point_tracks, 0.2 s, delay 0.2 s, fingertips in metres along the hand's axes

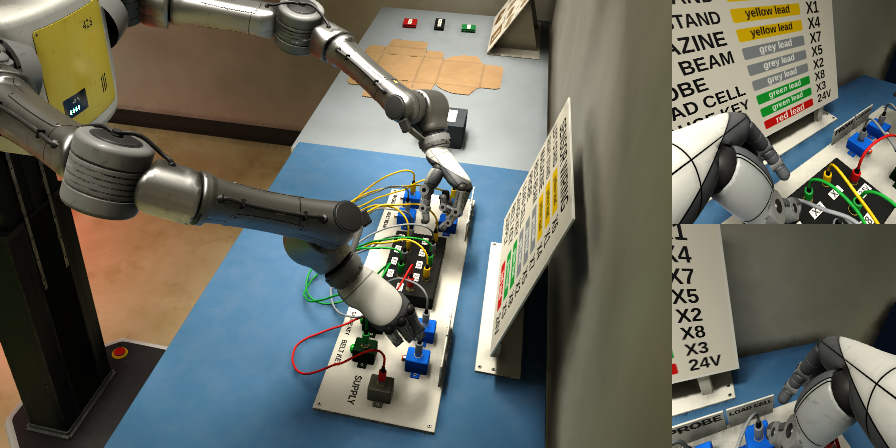R 121 174 1170, 41 57 72, 58 45 -68, 12, tips 15 30 134, 17 70 136, 7 47 74, -11 44 67. L 200 -6 1416, -32 93 19, -83 -37 42, 11, tips 15 -31 134, 16 -70 135, 7 -47 80, -11 -43 71. Base. Camera 926, 1 -82 -57
0: (381.9, 291.8, 1.084)
1: (401.4, 322.2, 1.181)
2: (413.9, 332.7, 1.159)
3 thumb: (0.015, 0.030, 0.134)
4 index: (0.017, 0.070, 0.136)
5 middle: (0.007, 0.047, 0.074)
6 ring: (-0.011, 0.044, 0.067)
10: (455.2, 163.8, 1.394)
11: (427.4, 217.0, 1.423)
12: (441.1, 222.7, 1.410)
13 thumb: (0.015, -0.031, 0.134)
14 index: (0.016, -0.070, 0.135)
15 middle: (0.007, -0.047, 0.080)
16 ring: (-0.011, -0.043, 0.071)
base: (0.000, 0.000, 0.000)

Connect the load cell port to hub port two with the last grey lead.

0: (375.9, 270.7, 1.049)
1: (396.3, 303.9, 1.146)
2: (408.7, 314.1, 1.125)
3 thumb: (0.015, 0.031, 0.134)
4 index: (0.016, 0.071, 0.136)
5 middle: (0.007, 0.047, 0.078)
6 ring: (-0.011, 0.043, 0.070)
10: (472.9, 131.8, 1.399)
11: (444.7, 185.4, 1.428)
12: (458.3, 190.8, 1.415)
15 middle: (0.007, -0.047, 0.079)
